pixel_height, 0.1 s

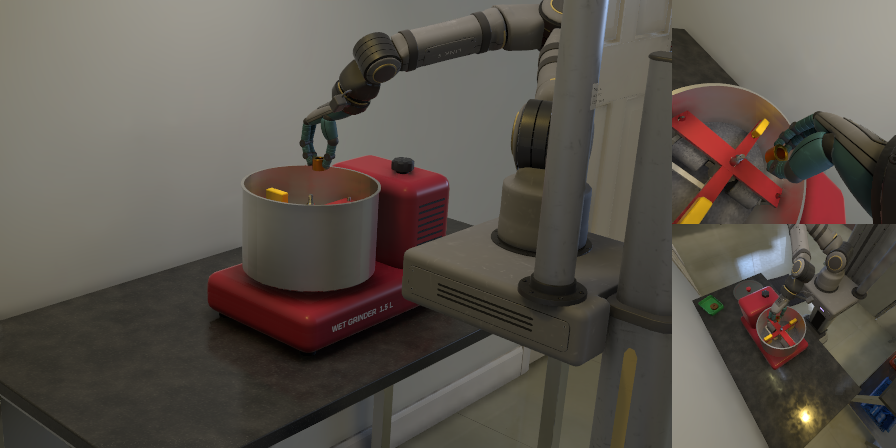R -11 452 1621, 0 100 0, -72 0 69, 17, tips 13 25 104, 20 55 105, 5 54 105. Base. Camera 731, 1 33 94, 100 -4 0

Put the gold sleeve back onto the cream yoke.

R311165275500494500485t501510497i500496499m500494498 B500500500
